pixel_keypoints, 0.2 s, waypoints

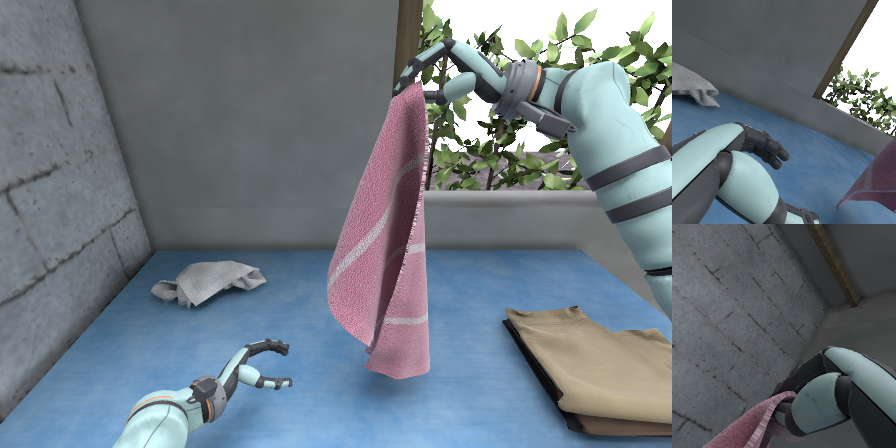R 83 -163 399, -88 32 36, -41 -89 -21, 0, tips 14 34 103, 18 42 104, 3 40 106. L -91 246 563, 94 15 31, 21 45 -87, 56, tips 13 -5 105, 18 -74 105, 4 -74 105. Base. Head 0 20. Camera 1394, 0 -89 -46

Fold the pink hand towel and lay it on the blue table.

R668228500t505536475i498477485m502484490 L375705500449738495446680503t500500500i500500500m500500500
